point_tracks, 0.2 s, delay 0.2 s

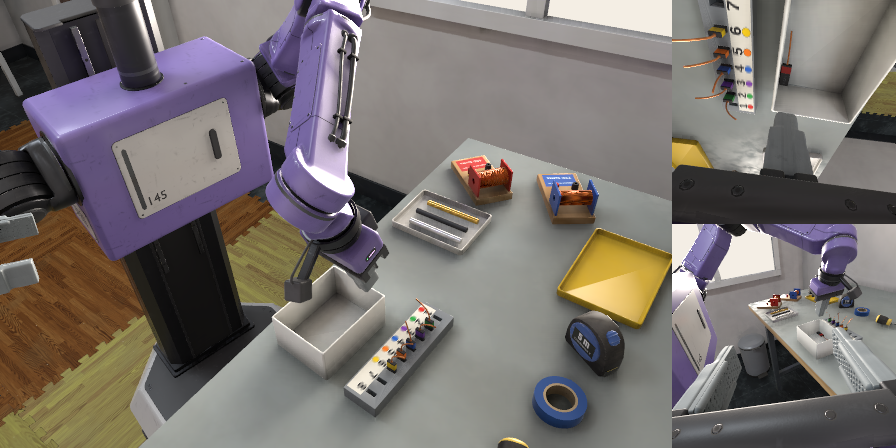R -363 28 650, 91 -22 35, 41 49 -76, 94. L 41 74 758, 33 53 78, -72 -39 57, 0. Camera 1452, -7 -76 -65
0: (-98.4, 272.9, 0.608)
1: (23.9, 222.8, 0.694)
2: (22.8, 274.6, 0.606)
10: (336.2, 231.4, 0.664)
11: (359.6, 274.0, 0.763)
12: (370.6, 280.6, 0.752)

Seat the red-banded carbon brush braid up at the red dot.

0: (-97.7, 272.3, 0.608)
1: (24.5, 222.3, 0.694)
2: (23.4, 273.8, 0.606)
10: (320.0, 249.6, 0.667)
11: (350.8, 280.8, 0.770)
12: (361.6, 287.6, 0.758)
